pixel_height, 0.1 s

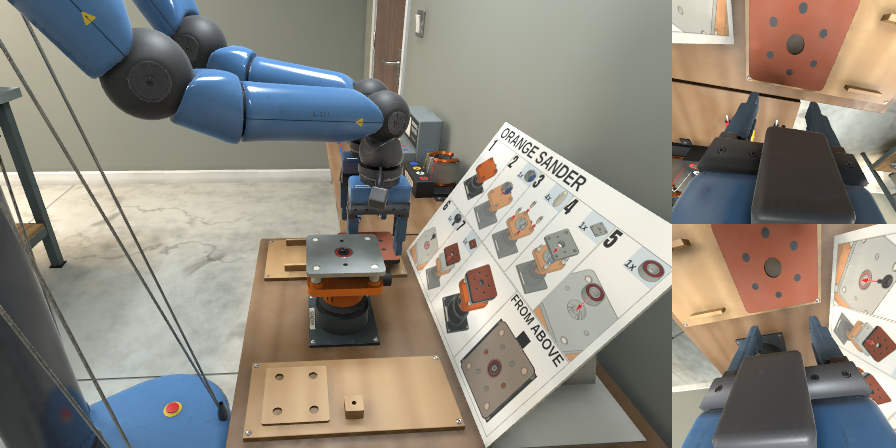R 73 378 621, 0 100 0, 100 0 7, 68. L 63 385 766, 0 100 0, -100 0 -7, 68. Base. Camera 443, 1 47 88, 100 -2 0

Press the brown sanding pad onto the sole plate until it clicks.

R373249057500500500500 L363211058 B500500500
